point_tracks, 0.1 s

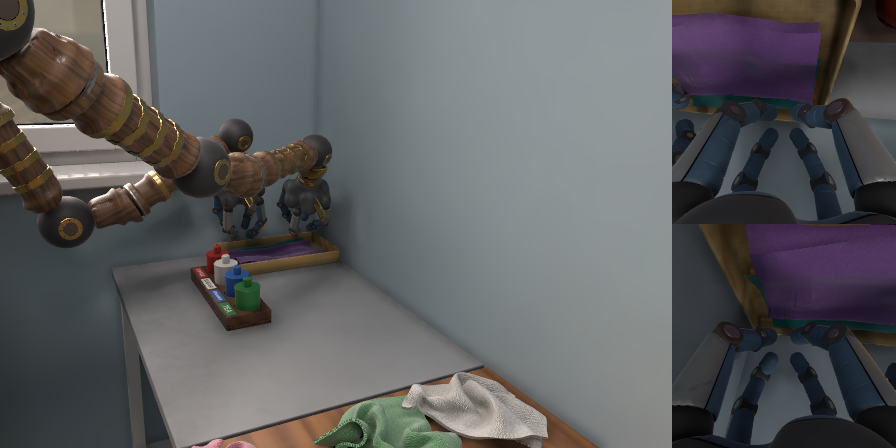R -97 -4 1613, -17 60 78, -92 -39 10, 32, tips 0 -26 179, 26 0 179, 0 26 179, -25 0 179. L -254 14 1538, -6 78 62, -32 57 -76, 30, tips 0 25 179, 25 0 179, 0 -25 179, -25 0 179. Base. Camera 1341, 3 -95 -30
0: (305.7, 193.7, 1.519)
1: (308.6, 225.0, 1.610)
2: (291.5, 217.8, 1.615)
3: (0.000, -0.026, 0.179)
4: (0.026, 0.000, 0.179)
5: (0.000, 0.026, 0.179)
6: (-0.025, 0.000, 0.179)
10: (237.8, 191.3, 1.463)
11: (235.3, 233.7, 1.519)
12: (243.7, 222.8, 1.557)
13: (0.000, 0.025, 0.179)
14: (0.025, 0.000, 0.179)
15: (0.000, -0.025, 0.179)
16: (-0.025, 0.000, 0.179)
base: (0.000, 0.000, 0.000)

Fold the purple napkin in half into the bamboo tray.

0: (305.9, 193.1, 1.519)
1: (308.8, 224.5, 1.609)
2: (291.6, 217.3, 1.614)
4: (0.025, 0.000, 0.179)
6: (-0.026, 0.000, 0.179)
10: (237.9, 190.8, 1.462)
11: (235.3, 233.3, 1.517)
12: (243.8, 222.4, 1.555)
14: (0.024, 0.000, 0.179)
